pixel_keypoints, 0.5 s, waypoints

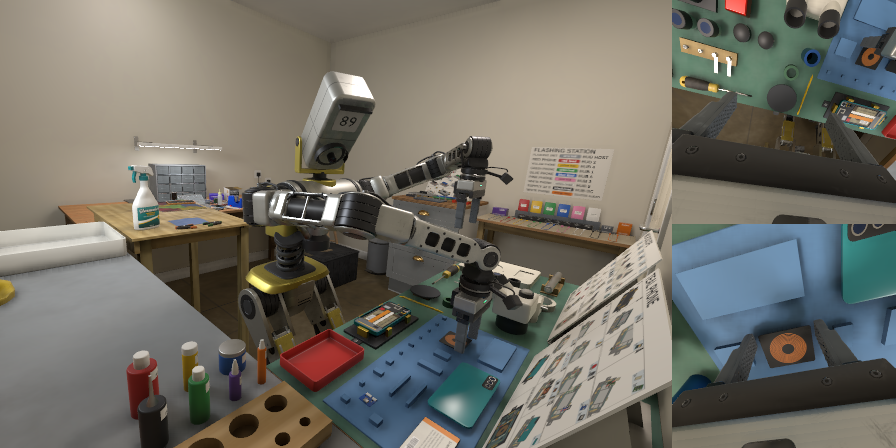R 305 270 735, -6 97 22, -68 12 -72, 71. L 380 -8 918, -6 97 22, -65 13 -75, 110. Base. Camera 430, 6 -97 -22

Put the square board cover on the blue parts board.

R613568546608627541595642564 L635433500 B500500500
